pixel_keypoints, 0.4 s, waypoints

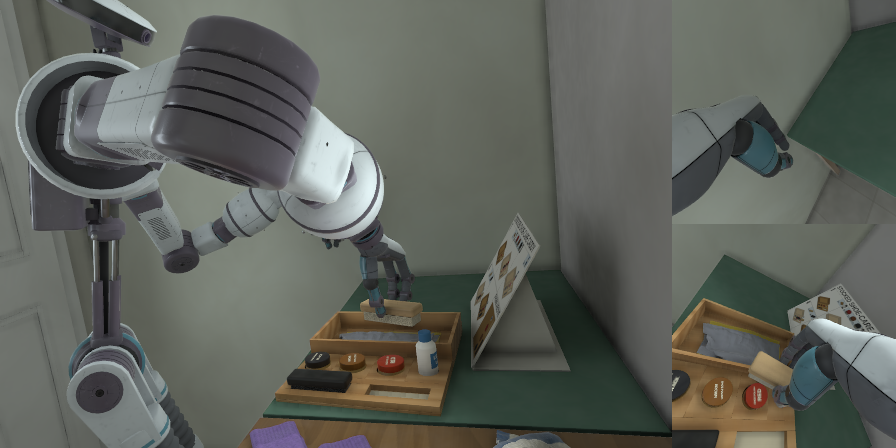R 109 164 940, 14 98 15, 63 -20 75, 37, tips 21 29 153, 30 87 154, 6 87 154. L -13 65 1574, 13 98 15, -75 19 -63, 0, tips 22 -44 153, 25 -72 155, 8 -54 93. Base. Camera 475, -13 -98 -15

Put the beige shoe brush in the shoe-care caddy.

R546559416549656419556643417t501514497i500491498m500495499 L491476500493527500497525500t500500501i500500500m500500500 B500500500
